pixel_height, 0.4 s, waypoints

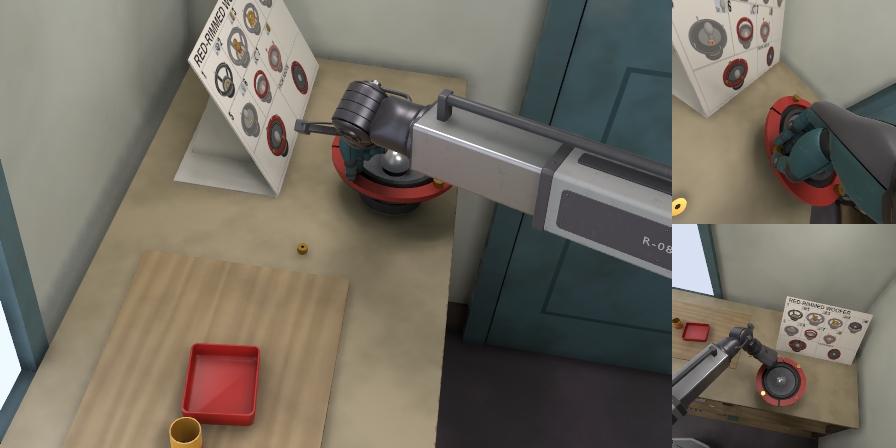R 91 945 1108, 2 100 -1, 15 1 99, 8, tips 16 36 122, 23 60 122, 6 59 123, -8 29 69, -16 31 59. Base. Camera 1059, 5 70 72, 100 -7 0

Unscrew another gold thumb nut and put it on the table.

R352169114499398501492t500519492i499491497m499489495r500500495l500500498 B500500500
